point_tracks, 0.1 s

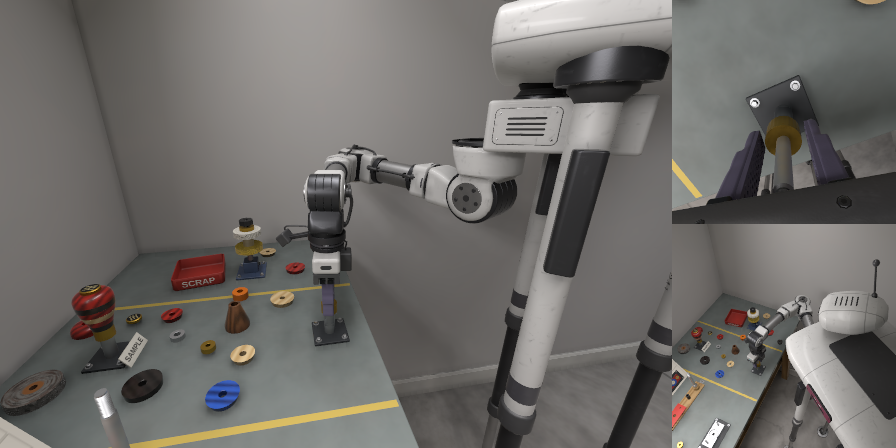R -14 156 600, 2 94 34, 2 -34 94, 39. Base. Camera 421, -2 -94 -33
0: (326.2, 246.0, 0.559)
1: (327.3, 310.1, 0.572)
2: (328.4, 292.9, 0.627)
base: (0.000, 0.000, 0.000)

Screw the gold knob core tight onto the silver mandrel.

0: (326.3, 246.2, 0.559)
1: (327.6, 307.0, 0.581)
2: (328.3, 295.7, 0.618)
